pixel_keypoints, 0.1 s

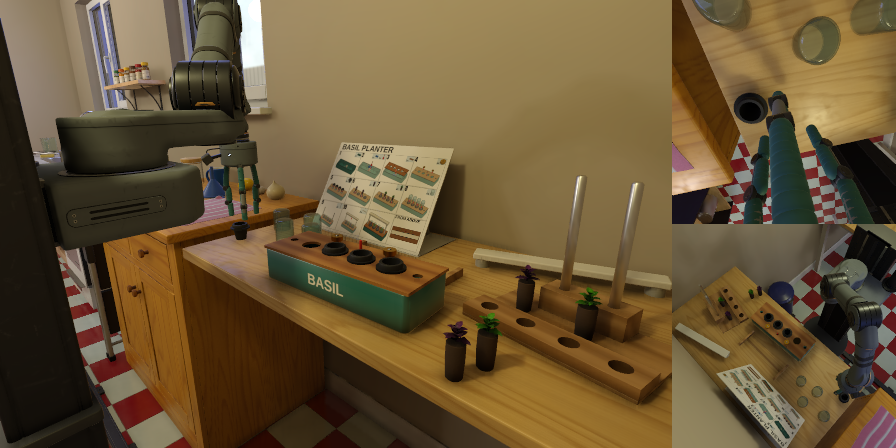R -264 -35 1118, 2 96 28, 96 5 -26, 66. Base. Camera 370, -2 -96 -28

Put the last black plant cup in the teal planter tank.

R398419526389478526414481526 B500500500
